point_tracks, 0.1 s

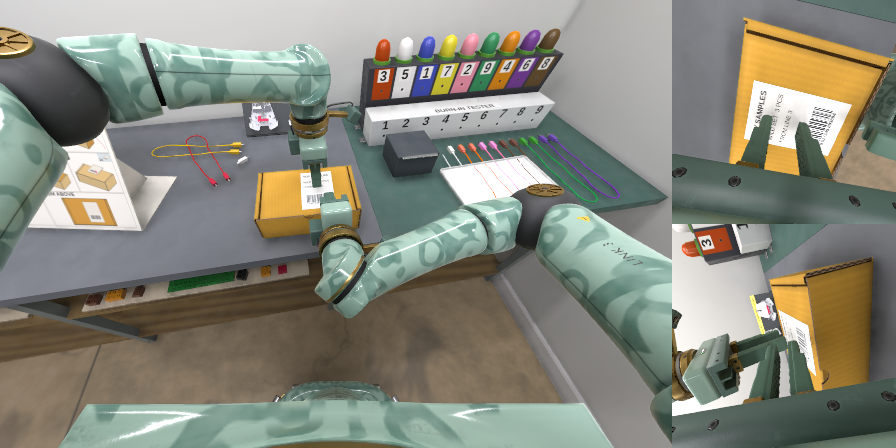R -13 -46 473, -14 -59 80, 5 80 60, 11. L -46 -110 530, 0 56 83, 14 82 -55, 28. Base. Head 0 54. Camera 470, 0 -58 -81
0: (337.5, 237.8, 0.377)
1: (328.2, 194.1, 0.464)
2: (329.1, 207.0, 0.482)
10: (310.0, 128.6, 0.431)
11: (315.9, 182.9, 0.517)
12: (314.0, 168.3, 0.544)
base: (0.000, 0.000, 0.000)
head: (-0.001, 0.950)

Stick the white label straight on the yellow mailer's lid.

0: (358.2, 224.2, 0.370)
1: (344.1, 180.7, 0.457)
2: (345.4, 207.5, 0.488)
10: (310.9, 135.1, 0.418)
11: (316.8, 190.0, 0.504)
12: (314.8, 174.8, 0.530)
